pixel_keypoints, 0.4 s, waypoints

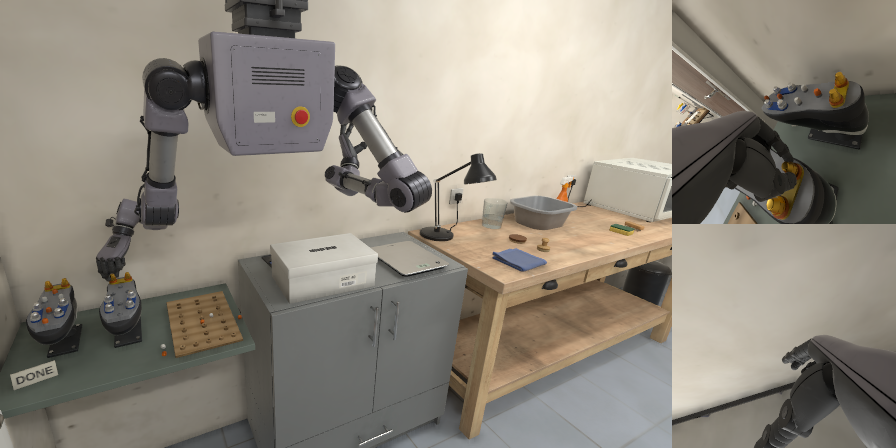R 99 -338 1372, 66 -74 10, -72 -59 37, 96, tips 15 -12 123, 26 105 124, 5 106 125, -16 106 122, -40 102 103. L -739 172 1276, -3 94 35, 22 -33 92, 3, tips 14 -34 124, 22 -59 126, 5 -44 71, -11 -40 63, -27 -38 57. Base. Camera 813, 3 -94 -34

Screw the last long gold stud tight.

R504393500t500500500 L270526498278576492274577504t502486496i499512495m500500495r500499495l500499497 B500500500
